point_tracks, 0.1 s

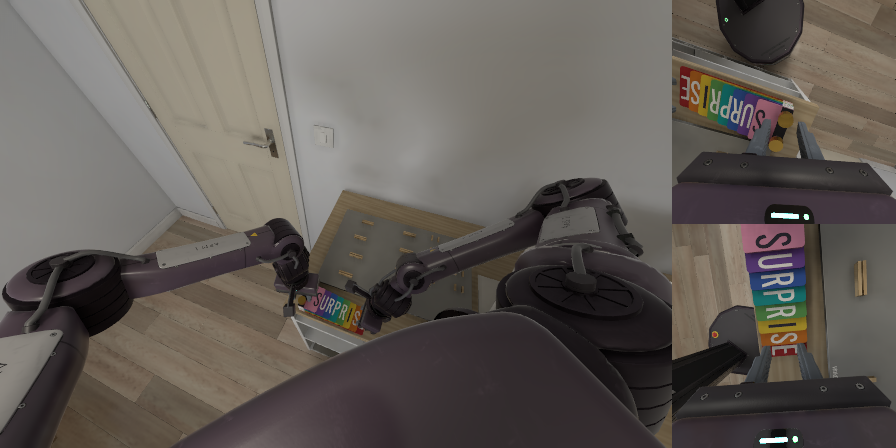R 80 276 673, -23 53 81, 37 -73 58, 37. L -103 217 675, 0 62 78, -99 -10 8, 37. Base. Head -26 52. Camera 753, 0 -62 -79
0: (376.7, 305.7, 0.575)
1: (358.6, 324.2, 0.657)
2: (364.3, 306.1, 0.690)
10: (295.4, 278.2, 0.580)
11: (291.6, 294.0, 0.677)
12: (310.2, 296.3, 0.672)
base: (0.000, 0.000, 0.000)
head: (-0.450, 0.899)

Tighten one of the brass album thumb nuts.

0: (376.1, 305.9, 0.575)
1: (358.0, 324.4, 0.656)
2: (363.8, 306.3, 0.689)
10: (294.3, 278.5, 0.581)
11: (290.8, 294.3, 0.677)
12: (309.3, 296.6, 0.673)
